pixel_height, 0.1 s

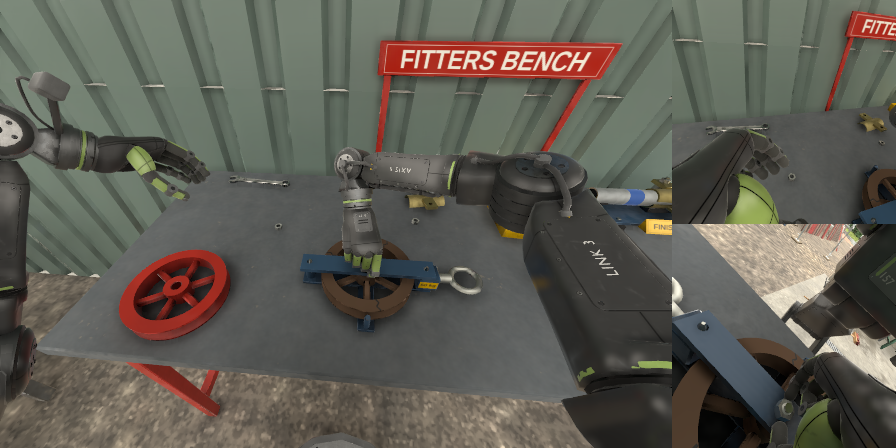R 68 441 349, 0 100 -2, 15 -1 -99, 14, tips 17 27 107, 17 67 108, 7 44 66, -10 41 58, -22 41 52. L -271 254 398, 68 74 -5, -7 0 -100, 58, tips 15 -10 124, 21 -83 125, 4 -83 125, -12 -84 122, -27 -86 109. Base. Head -7 42. Camera 496, 0 67 74, 100 0 0

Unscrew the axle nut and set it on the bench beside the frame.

R365265055500554500498t500501499i500500500m500499504r500498502l501499502 L191182242500500500499t500500500i500500500m500500500r500500500 B500500500
